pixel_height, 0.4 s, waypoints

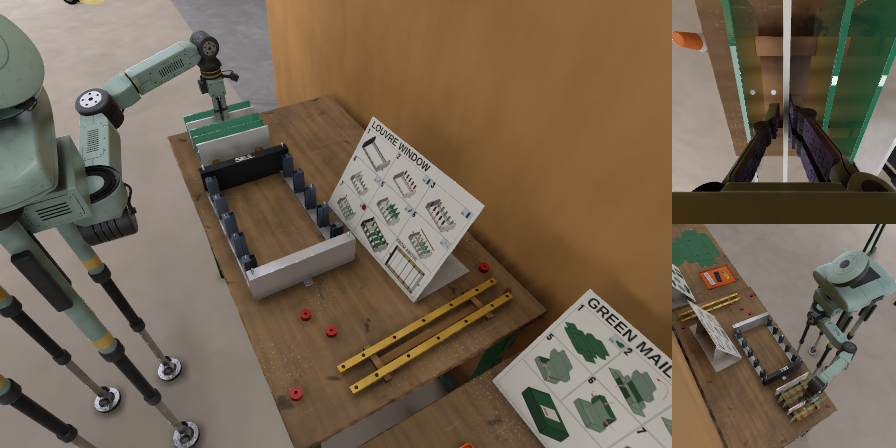R -399 762 1250, 0 100 1, 46 0 -89, 11. Base. Camera 871, 0 72 69, 100 0 0

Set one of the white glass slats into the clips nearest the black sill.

R220115108500500500489 B500500500
